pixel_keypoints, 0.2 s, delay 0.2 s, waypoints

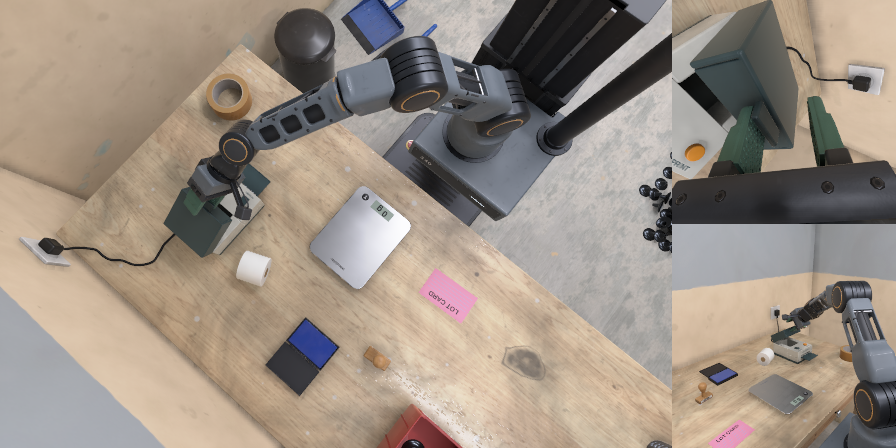R -290 -47 931, -59 58 56, -50 28 -82, 42. Camera 1967, 0 -17 -99

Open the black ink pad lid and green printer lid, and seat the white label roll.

R370430456356480458336491461
